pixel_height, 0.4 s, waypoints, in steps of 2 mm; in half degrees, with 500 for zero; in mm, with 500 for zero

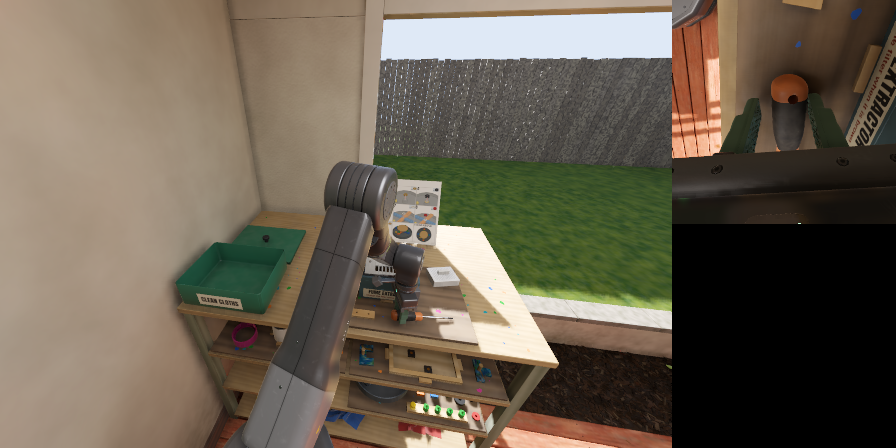R 207 684 569, 0 100 1, -8 -1 100, 43. Camera 1577, 0 52 86, 100 0 0

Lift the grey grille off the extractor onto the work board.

R401296480506536499500
